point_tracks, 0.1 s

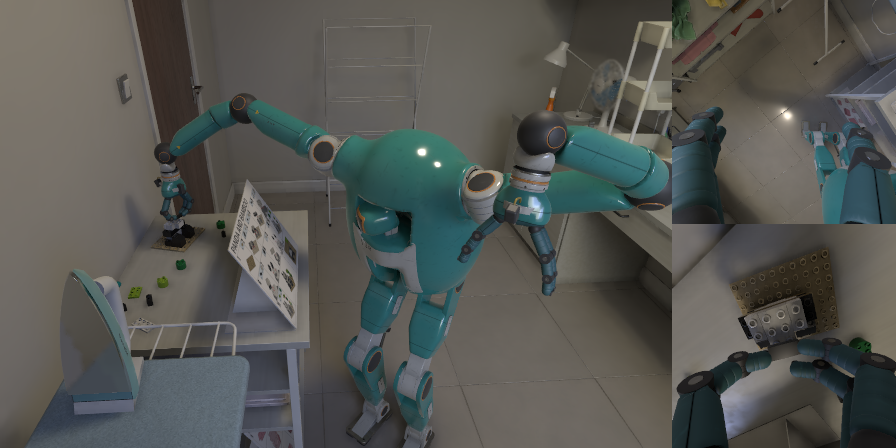R -543 -23 1605, 2 87 48, 47 -44 77, 21, tips 0 -21 130, 12 21 131, -12 13 128. L 292 78 801, -12 94 33, -80 -29 53, 126, tips 0 75 145, 12 -74 147, -12 -74 147. Base. Camera 1618, -1 -87 -49
0: (171.7, 184.8, 1.547)
1: (174.0, 219.0, 1.589)
2: (182.6, 214.0, 1.621)
3: (0.000, -0.021, 0.130)
4: (0.012, 0.021, 0.131)
5: (-0.012, 0.013, 0.128)
10: (522.0, 202.2, 0.761)
11: (464.2, 254.4, 0.839)
12: (548.1, 283.5, 0.762)
13: (0.000, 0.075, 0.145)
14: (0.012, -0.074, 0.147)
15: (-0.012, -0.074, 0.147)
base: (0.000, 0.000, 0.000)

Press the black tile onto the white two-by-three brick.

0: (171.9, 187.7, 1.542)
1: (175.8, 219.9, 1.598)
2: (180.8, 216.2, 1.618)
3: (0.000, -0.015, 0.127)
4: (0.012, 0.012, 0.127)
